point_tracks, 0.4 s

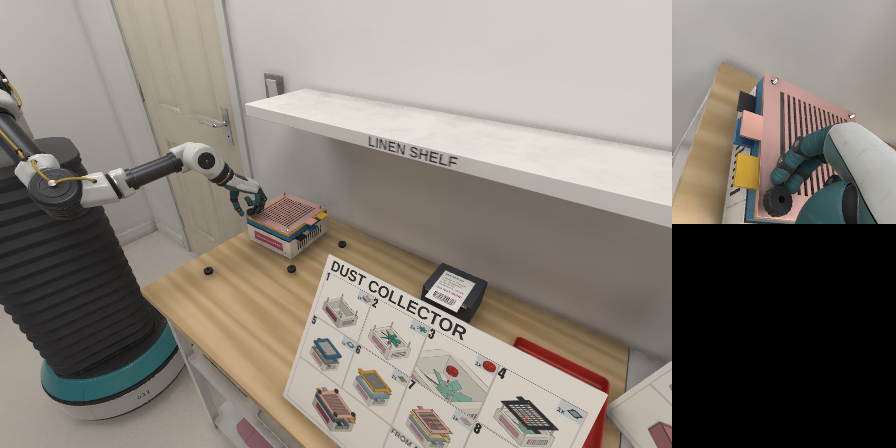R -268 -43 1033, 0 84 54, 85 -29 44, 32, tips 15 23 124, 24 70 125, 6 70 125, -10 40 66, -21 39 59. Base. Camera 647, -1 -83 -55
0: (242.1, 173.1, 0.968)
1: (240.0, 211.3, 1.021)
2: (256.1, 206.7, 1.044)
3: (0.015, 0.023, 0.124)
4: (0.024, 0.070, 0.125)
5: (0.006, 0.070, 0.125)
6: (-0.010, 0.040, 0.066)
7: (-0.021, 0.039, 0.059)
base: (0.000, 0.000, 0.000)

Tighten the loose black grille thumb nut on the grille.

0: (242.7, 173.2, 0.966)
1: (244.8, 212.4, 1.015)
2: (253.1, 205.6, 1.049)
3: (0.015, 0.028, 0.124)
4: (0.024, 0.066, 0.125)
5: (0.006, 0.065, 0.125)
7: (-0.021, 0.039, 0.058)
